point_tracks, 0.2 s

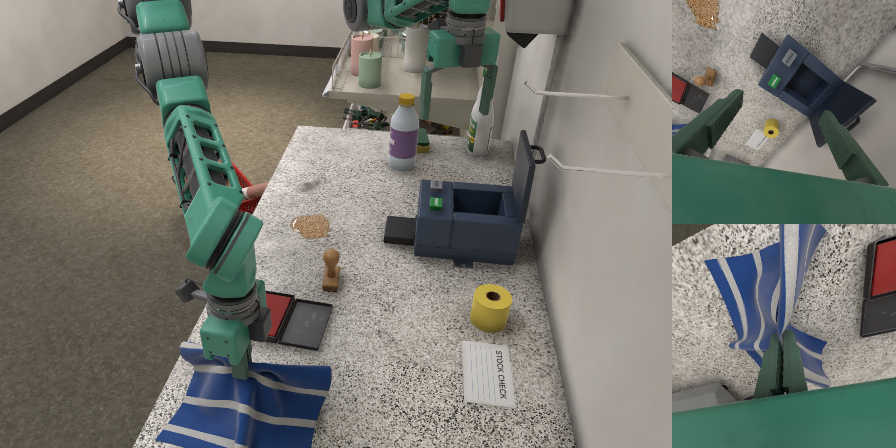R -133 218 800, 0 82 57, 24 -55 80, 3. L 218 -210 1019, 0 82 57, 98 -11 16, 104. Base. Camera 705, 0 -82 -57
0: (234.0, 313.3, 0.732)
1: (239.2, 380.6, 0.791)
2: (245.2, 368.2, 0.810)
10: (462.6, 42.3, 0.950)
11: (485.7, 105.8, 1.029)
12: (421.5, 110.8, 1.009)
base: (0.000, 0.000, 0.000)

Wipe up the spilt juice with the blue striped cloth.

0: (233.1, 273.9, 0.715)
1: (238.8, 346.3, 0.773)
2: (244.5, 333.3, 0.793)
10: (462.5, 42.3, 0.950)
11: (485.6, 105.8, 1.029)
12: (421.4, 110.8, 1.009)
